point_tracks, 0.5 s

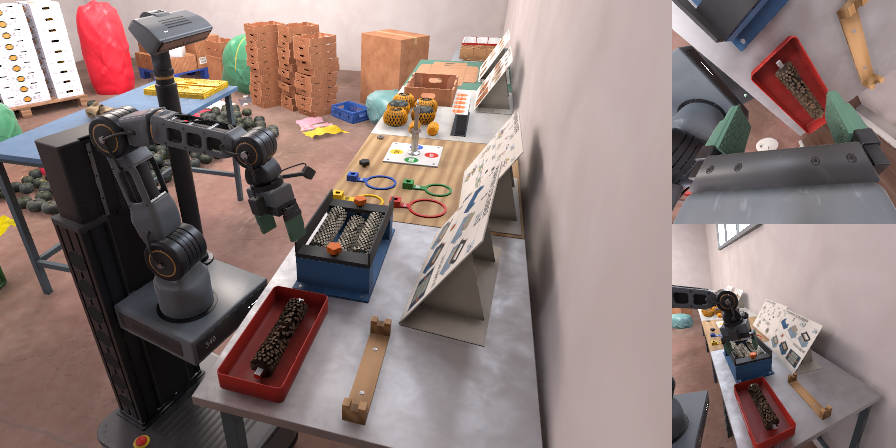R -118 11 1036, 24 88 41, 69 15 -71, 94. Base. Camera 757, -1 -86 -51
0: (264.4, 177.8, 0.987)
1: (265.8, 224.3, 1.077)
2: (297.3, 232.5, 0.996)
base: (0.000, 0.000, 0.000)

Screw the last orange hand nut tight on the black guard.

0: (260.2, 178.3, 0.981)
1: (262.5, 225.4, 1.070)
2: (293.8, 233.1, 0.989)
